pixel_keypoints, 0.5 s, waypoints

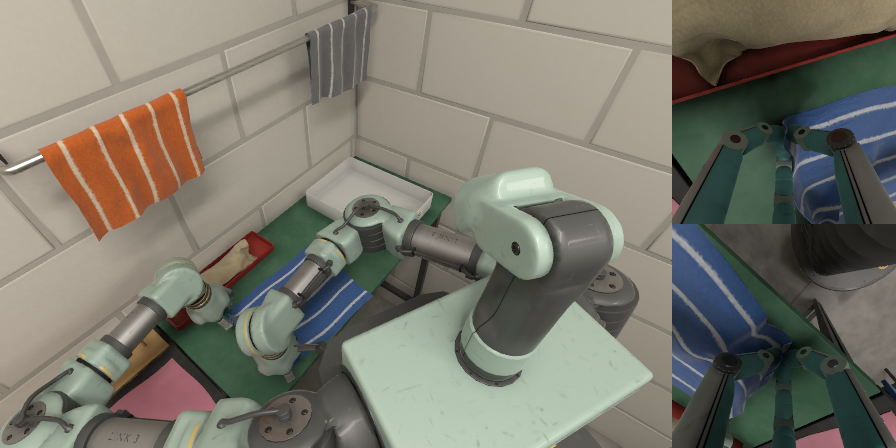R -117 309 800, 1 56 83, -47 73 -49, 0, tips 0 -10 144, 5 4 142, -5 2 142. L -272 226 888, 11 49 86, 38 -82 42, 0, tips 0 10 143, 5 -3 142, -5 -3 142. Base. Camera 1625, -3 -70 -72

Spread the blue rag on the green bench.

R438686497451701500438729479t500525483i472484474m527485475 L366612502391622507382647496t500477485i474515475m526515477 B500500500
